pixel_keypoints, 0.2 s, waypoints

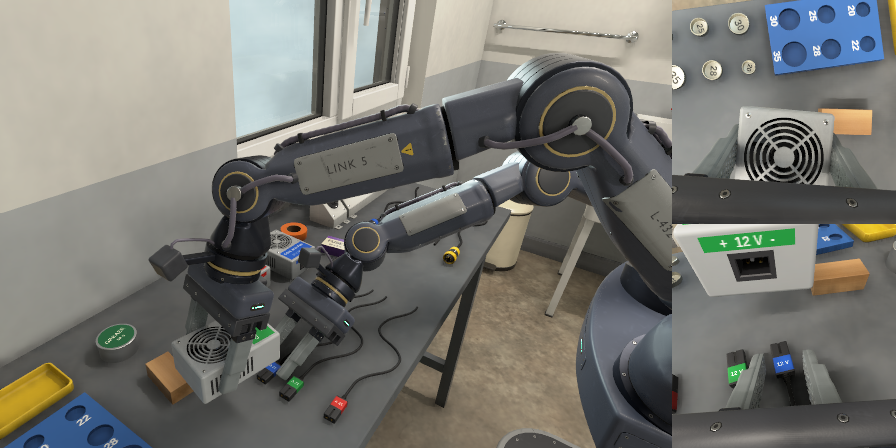R -89 205 641, -61 75 -24, -70 -38 61, 36. L -154 167 527, -28 93 25, -70 -38 61, 75. Camera 508, 6 -88 -48

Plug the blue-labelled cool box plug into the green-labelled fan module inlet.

R489608500444708518435697484 L396570500358676490391730510
